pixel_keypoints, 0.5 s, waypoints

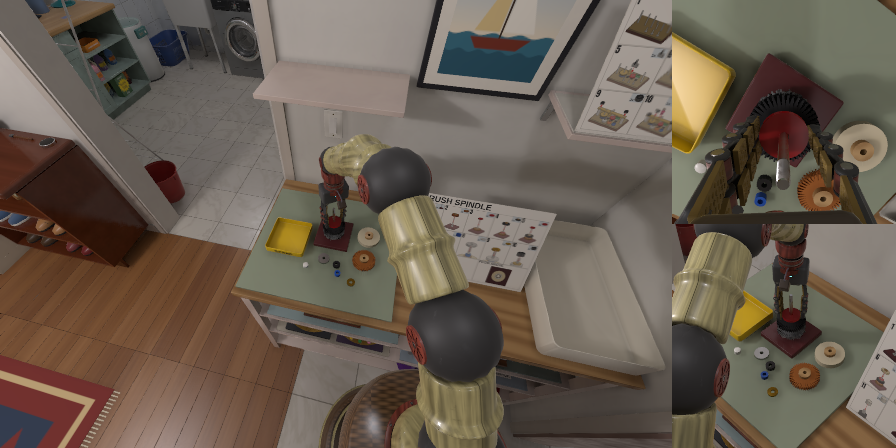R -7 -19 1042, 0 61 80, 93 -29 22, 52. Camera 1769, 0 -60 -80

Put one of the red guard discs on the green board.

R496431420488472428505465427
